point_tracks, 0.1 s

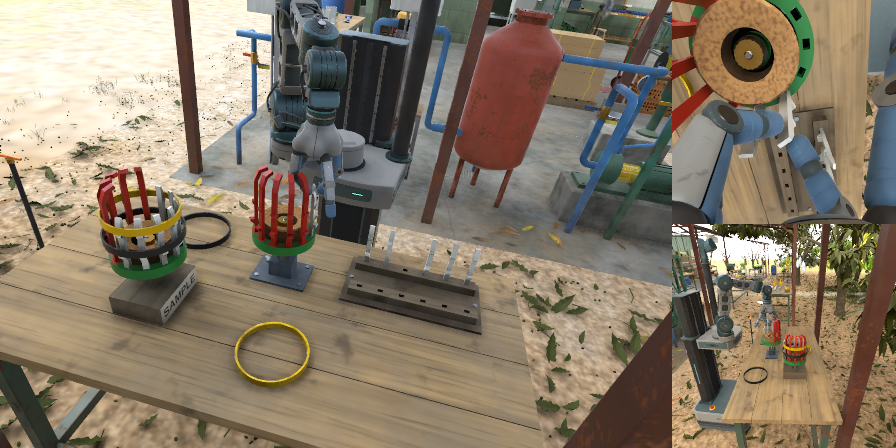R -49 -82 942, -11 82 56, 92 -13 37, 12, tips 0 -14 157, 109 0 150, 0 17 157, -102 0 154. Base. Camera 714, 10 -82 -56
0: (317.8, 137.5, 0.875)
1: (306.8, 187.8, 0.936)
2: (319.9, 186.3, 0.948)
3: (0.000, -0.014, 0.157)
4: (0.109, 0.000, 0.150)
5: (0.000, 0.017, 0.157)
6: (-0.102, 0.000, 0.154)
base: (0.000, 0.000, 0.000)

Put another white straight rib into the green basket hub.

0: (318.1, 134.5, 0.871)
1: (303.0, 185.4, 0.929)
2: (324.0, 183.4, 0.947)
3: (0.000, -0.025, 0.157)
4: (0.120, 0.000, 0.143)
5: (0.000, 0.025, 0.157)
6: (-0.116, 0.000, 0.145)
